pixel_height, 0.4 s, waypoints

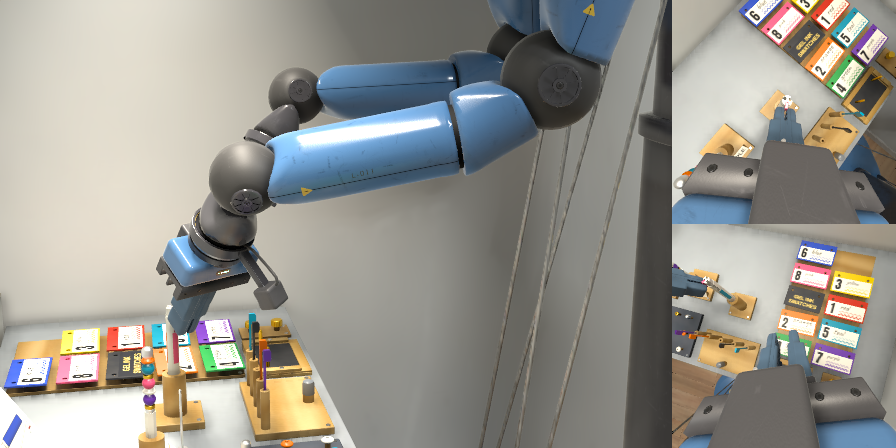R -159 355 1324, -47 81 -35, -59 0 80, 14. L -177 396 1137, -38 82 43, 75 0 66, 2. Base. Camera 531, 0 24 97, 100 0 0

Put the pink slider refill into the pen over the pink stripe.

R215240176 L182322129500500500498 B500500500
